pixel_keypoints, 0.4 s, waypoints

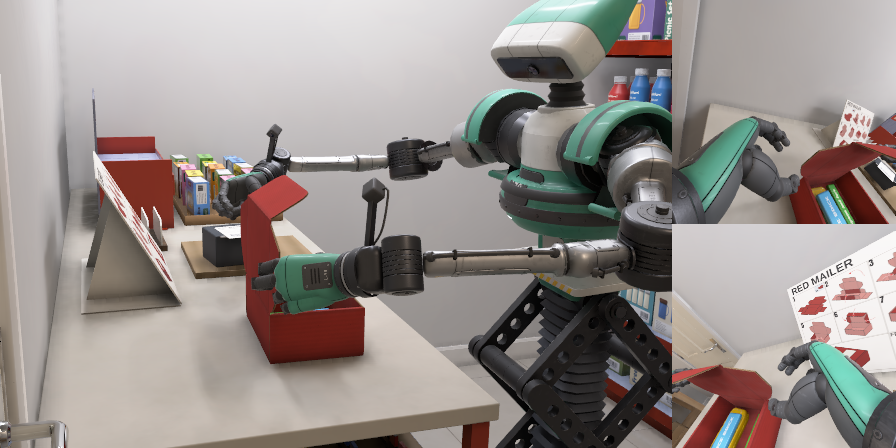R -187 -30 1570, 23 58 -78, -97 4 -26, 44, tips 15 17 125, 23 76 126, 7 77 126, -10 41 66, -22 39 59. L -66 77 1109, -23 19 95, 97 -5 25, 44, tips 15 -17 124, 24 -77 125, 6 -77 126, -10 -40 66, -21 -39 59. Base. Camera 1379, 1 -98 -22

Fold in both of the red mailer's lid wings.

R399434480t500500500i500500500r500500500l500500499 L461551534t500500500i500500500m499500499r500500500l500500499 B500500500
